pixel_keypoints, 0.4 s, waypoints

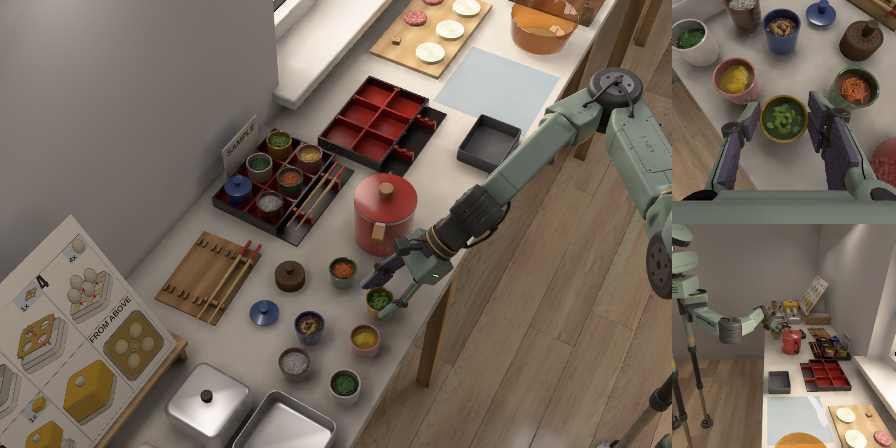R 82 133 1403, -63 63 45, -33 -75 58, 54. Base. Camera 1247, 1 -61 -79

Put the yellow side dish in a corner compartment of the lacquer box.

R596458423555549426540505425 B500500500
